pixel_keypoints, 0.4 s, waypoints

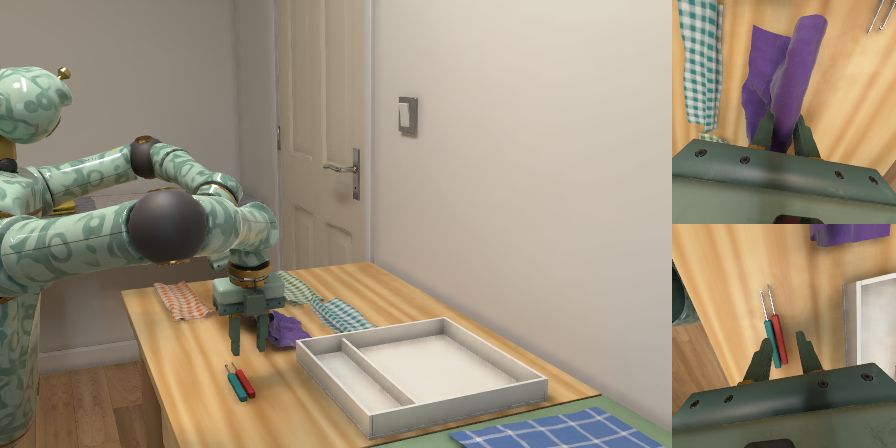R -148 205 1201, -5 94 33, 92 -9 38, 33. L -171 142 1418, 27 94 20, -89 32 -32, 25. Base. Camera 521, -1 -98 -21

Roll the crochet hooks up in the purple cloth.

R413582500 L383541497390631496408621495 B500500500
